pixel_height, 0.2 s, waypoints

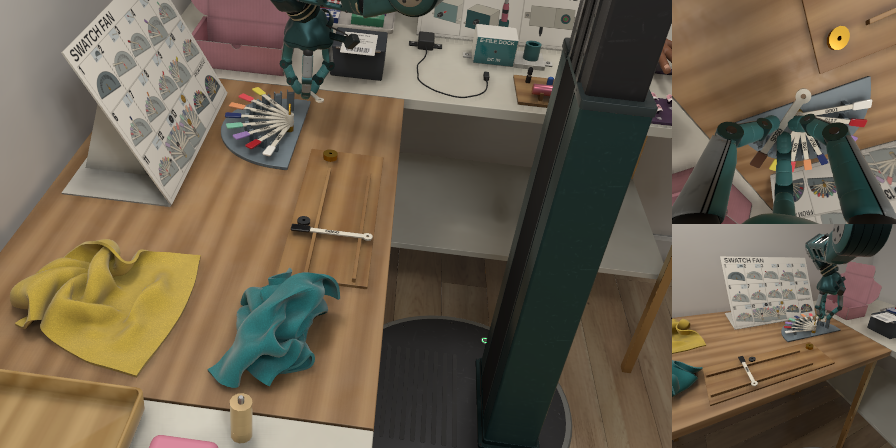R -15 673 1335, -1 100 -1, -85 -1 -53, 12, tips 0 -15 153, 12 7 152, -12 7 152. Base. Camera 766, 4 60 80, 100 -7 0

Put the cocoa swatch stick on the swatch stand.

R293084085501517500488t500505498i499496499m501496499 B500500500
